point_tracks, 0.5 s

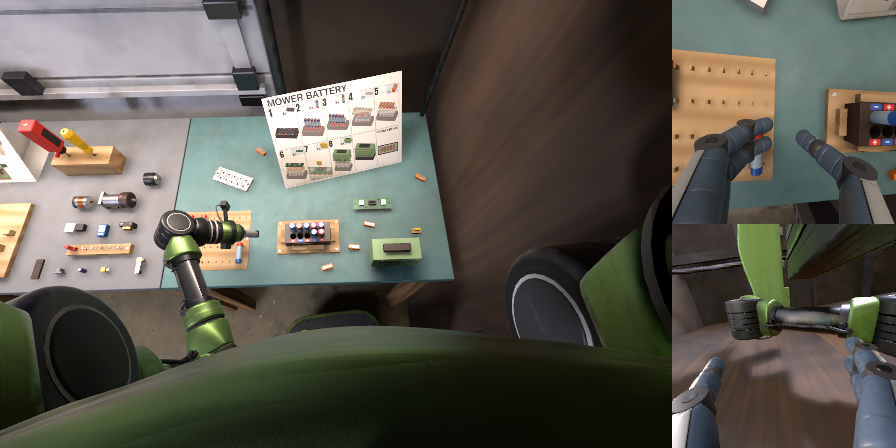R 229 248 459, 3 -25 -97, 9 97 -24, 126, tips 0 -75 146, 12 74 147, -12 74 147. L -272 32 911, 12 8 99, 99 -2 -12, 25, tips 0 22 145, 12 -20 147, -12 -20 147. Base. Head -7 68. Camera 1794, 0 -37 -93
0: (454.1, 370.4, 0.576)
1: (476.9, 336.6, 0.477)
2: (497.9, 443.2, 0.442)
3: (0.000, -0.075, 0.146)
4: (0.012, 0.074, 0.147)
5: (-0.012, 0.074, 0.147)
10: (224.6, 231.9, 0.792)
11: (251.0, 233.8, 0.908)
12: (236.7, 234.0, 0.914)
13: (0.000, 0.022, 0.145)
14: (0.012, -0.020, 0.147)
15: (-0.012, -0.020, 0.147)
base: (0.000, 0.000, 0.000)
head: (-0.120, 1.191)

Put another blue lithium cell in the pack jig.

0: (453.8, 370.0, 0.576)
1: (476.6, 336.2, 0.478)
2: (497.5, 442.7, 0.442)
10: (221.6, 229.6, 0.819)
11: (242.7, 243.1, 0.930)
12: (227.9, 243.7, 0.930)
13: (0.000, 0.022, 0.146)
15: (-0.012, -0.020, 0.146)
head: (-0.121, 1.189)
